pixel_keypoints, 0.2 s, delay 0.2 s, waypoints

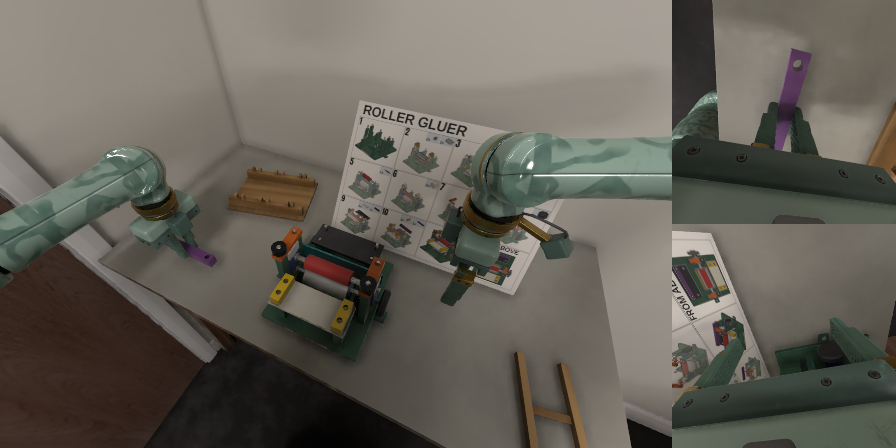R 202 75 471, 0 66 75, -43 68 -60, 110. L -324 52 607, 0 66 75, 44 -67 60, 17. Base. Head 0 49. Camera 535, 0 -66 -75

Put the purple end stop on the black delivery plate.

R645493500624522503611614497 L371428500393488492387498508 B500500501 E497500
